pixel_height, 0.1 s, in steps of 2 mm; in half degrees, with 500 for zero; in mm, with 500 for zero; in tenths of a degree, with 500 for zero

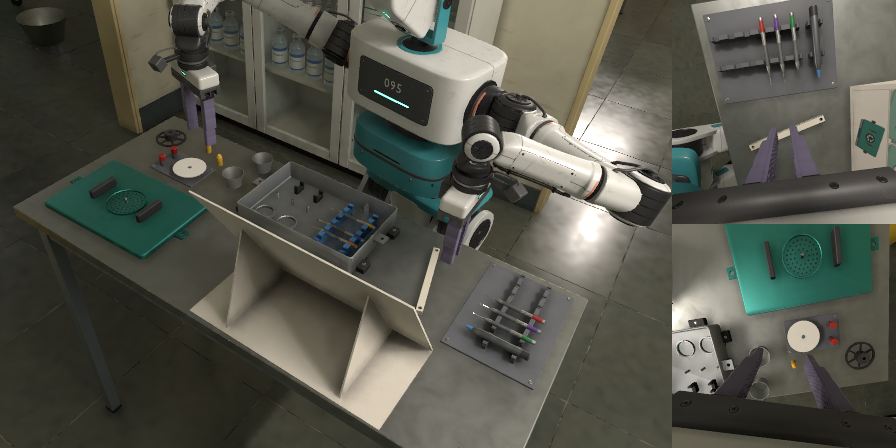R -270 728 1129, 0 100 0, -63 0 77, 70. L 261 763 799, -1 100 0, -55 0 -84, 20. Base. Camera 1714, 3 66 75, 100 -5 0

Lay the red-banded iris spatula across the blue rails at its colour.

R200131493500500500500 L476261475500500499500 B500500500
